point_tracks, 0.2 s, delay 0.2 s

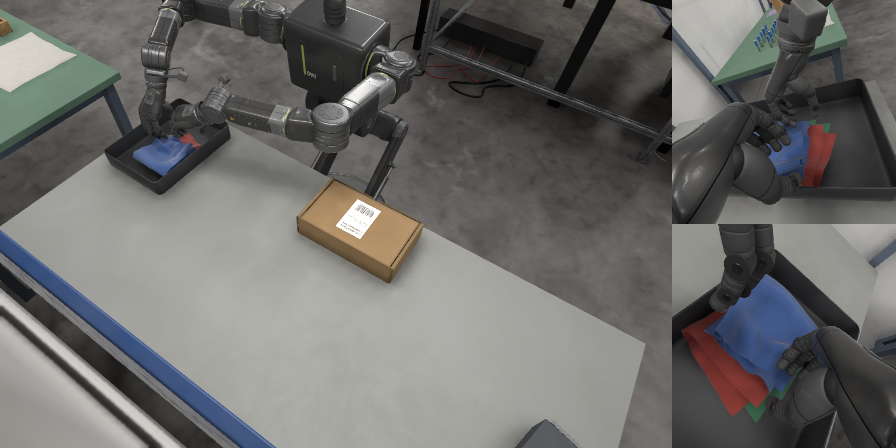R -534 -303 1427, 12 49 86, -45 80 -39, 35, tips 15 22 124, 21 72 125, 4 72 125, -13 72 122, -27 75 109. L -426 -284 1337, -13 33 94, 96 27 4, 35, tips 15 -22 124, 21 -72 125, 4 -72 125, -12 -73 122, -28 -74 109. Base. Camera 1883, 3 -59 -80
0: (149.4, 100.7, 1.323)
1: (172.5, 121.8, 1.438)
2: (162.3, 134.3, 1.416)
3: (0.015, 0.022, 0.124)
4: (0.021, 0.072, 0.125)
5: (0.004, 0.072, 0.125)
6: (-0.013, 0.072, 0.122)
7: (-0.027, 0.075, 0.109)
10: (184.7, 104.8, 1.225)
11: (201.3, 130.4, 1.338)
12: (183.3, 125.2, 1.337)
13: (0.015, -0.022, 0.124)
14: (0.021, -0.072, 0.125)
15: (0.004, -0.072, 0.125)
16: (-0.012, -0.073, 0.122)
17: (-0.028, -0.074, 0.109)
base: (0.000, 0.000, 0.000)

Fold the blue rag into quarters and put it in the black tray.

0: (149.0, 101.8, 1.322)
1: (172.1, 121.6, 1.438)
2: (162.4, 134.5, 1.417)
4: (0.021, 0.072, 0.126)
5: (0.004, 0.073, 0.125)
10: (183.4, 104.7, 1.218)
11: (201.1, 130.2, 1.332)
12: (183.0, 125.3, 1.331)
13: (0.015, -0.021, 0.124)
